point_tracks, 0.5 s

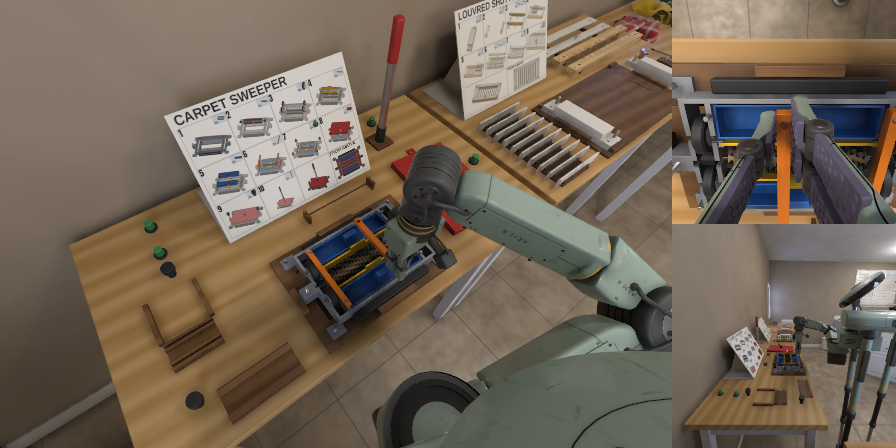R 125 79 672, -2 57 82, -82 46 -35, 11. Base. Camera 694, 2 -57 -82
0: (412.2, 229.2, 0.574)
1: (405.4, 259.7, 0.677)
2: (393.4, 267.7, 0.667)
base: (0.000, 0.000, 0.000)

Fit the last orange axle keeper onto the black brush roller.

0: (412.3, 229.3, 0.573)
1: (404.7, 260.2, 0.676)
2: (394.1, 267.4, 0.667)
base: (0.036, -0.068, -0.002)
